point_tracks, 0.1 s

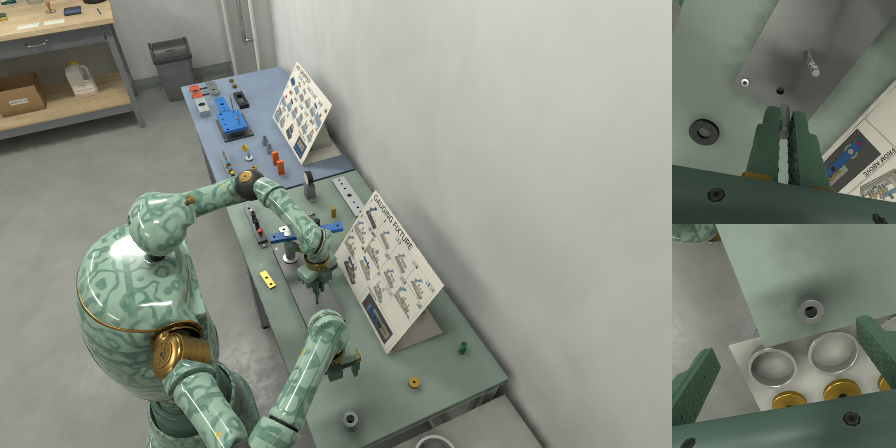R -12 370 1096, 2 71 71, 94 -25 22, 110. L -52 192 1351, 0 70 71, 73 -49 48, 8. Base. Camera 1252, -2 -70 -71
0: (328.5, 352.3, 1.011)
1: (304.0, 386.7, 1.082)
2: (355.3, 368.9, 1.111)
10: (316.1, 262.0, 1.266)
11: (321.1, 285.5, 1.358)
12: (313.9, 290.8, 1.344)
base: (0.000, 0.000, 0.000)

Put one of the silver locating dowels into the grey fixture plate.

0: (328.5, 352.2, 1.011)
1: (304.0, 386.6, 1.082)
2: (355.3, 368.8, 1.111)
10: (318.9, 277.8, 1.289)
11: (323.0, 300.8, 1.379)
12: (318.0, 304.6, 1.369)
